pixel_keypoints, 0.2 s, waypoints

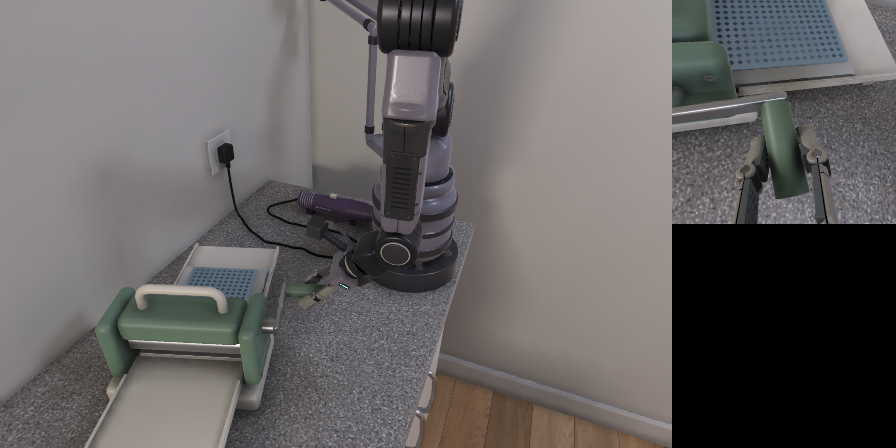R -44 108 756, -65 44 62, 6 -78 62, 22. Camera 617, 0 -84 -54

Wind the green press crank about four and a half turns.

R521584525472639525473608520
